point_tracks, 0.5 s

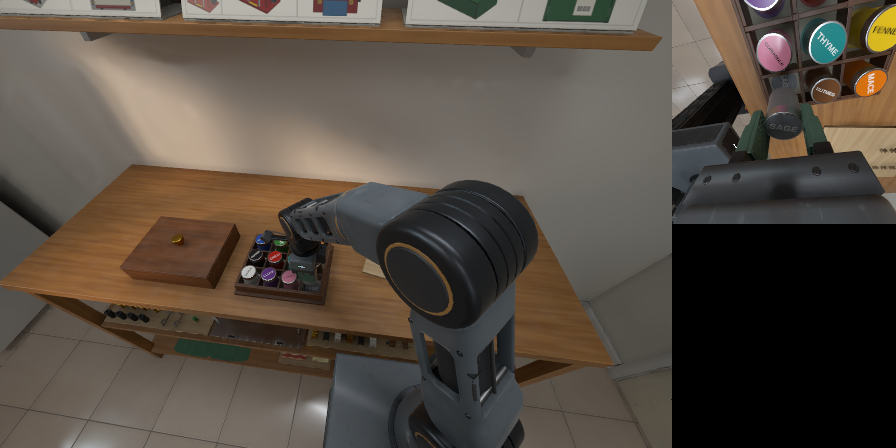R -70 115 650, 0 66 75, 13 -75 65, 40. Base. Camera 1569, 0 -66 -75
0: (303.5, 239.1, 0.560)
1: (305.6, 277.9, 0.630)
2: (310.3, 257.8, 0.669)
base: (0.000, 0.000, 0.000)

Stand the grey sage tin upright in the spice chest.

0: (305.4, 251.6, 0.598)
1: (308.7, 280.3, 0.681)
2: (310.2, 273.4, 0.695)
